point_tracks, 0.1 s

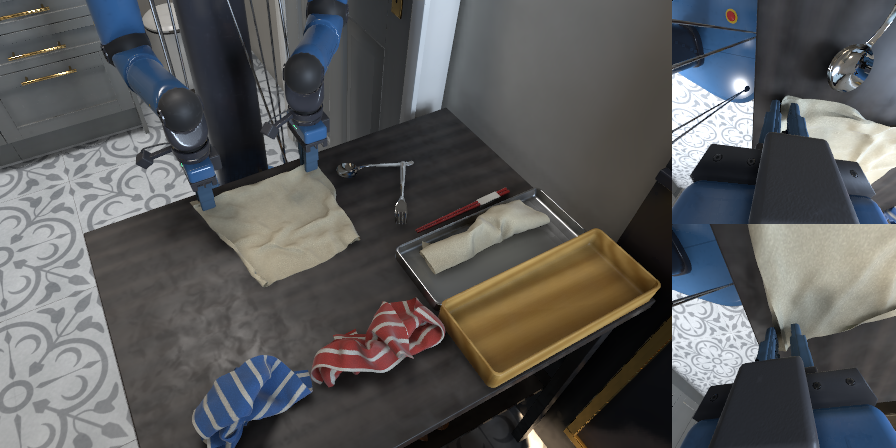R -268 -51 1065, 0 66 75, 46 67 -59, 20. L -60 -135 1135, 0 65 76, 46 67 -58, 13. Base. Camera 790, -1 -65 -76
0: (192.2, 153.9, 0.975)
1: (201.6, 191.9, 1.077)
2: (207.6, 204.4, 1.053)
10: (305.2, 117.1, 1.045)
11: (311.0, 165.9, 1.126)
12: (304.6, 156.9, 1.145)
base: (0.000, 0.000, 0.000)

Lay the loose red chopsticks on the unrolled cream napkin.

0: (191.7, 152.0, 0.971)
1: (201.2, 190.4, 1.073)
2: (207.1, 202.8, 1.050)
10: (305.4, 115.3, 1.043)
11: (311.8, 165.2, 1.122)
12: (304.1, 154.3, 1.145)
